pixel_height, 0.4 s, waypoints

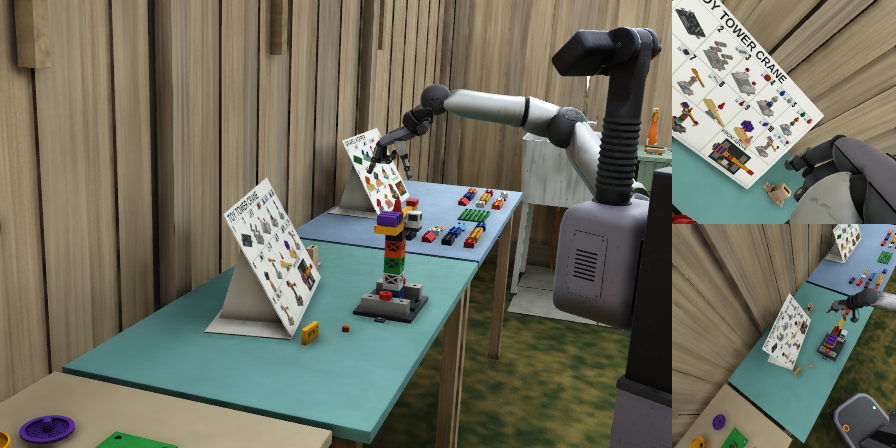R 135 327 1797, -1 100 2, -93 -2 36, 59, tips 12 -11 103, 13 85 105, 5 37 63, -8 34 55. Base. Camera 651, 1 25 97, 100 -4 0

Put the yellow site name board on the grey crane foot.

R387171324500500500499t500500500i501503499m500500500r500500499 B479612500
